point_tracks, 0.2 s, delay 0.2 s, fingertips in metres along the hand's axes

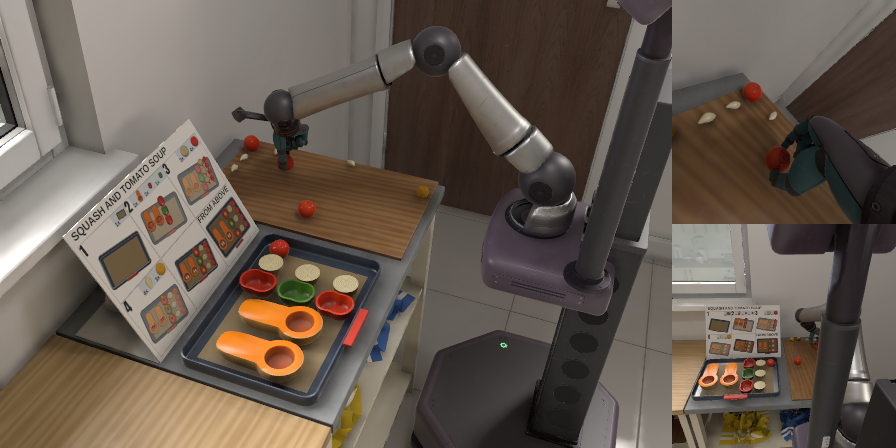R -124 -159 1811, -1 78 63, 10 -62 78, 22, tips 15 20 124, 15 71 125, 6 43 69, -10 41 62, -21 40 56. Base. Camera 1080, 1 -78 -63
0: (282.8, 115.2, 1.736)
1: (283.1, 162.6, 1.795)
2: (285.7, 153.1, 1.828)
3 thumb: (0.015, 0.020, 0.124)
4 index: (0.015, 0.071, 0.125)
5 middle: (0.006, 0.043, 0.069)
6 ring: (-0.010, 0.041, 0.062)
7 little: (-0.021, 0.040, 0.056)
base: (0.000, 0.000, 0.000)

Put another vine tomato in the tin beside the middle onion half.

0: (294.1, 123.6, 1.644)
1: (295.6, 171.5, 1.709)
2: (295.2, 164.9, 1.730)
3 thumb: (0.015, 0.025, 0.123)
4 index: (0.015, 0.067, 0.124)
6 ring: (-0.010, 0.041, 0.061)
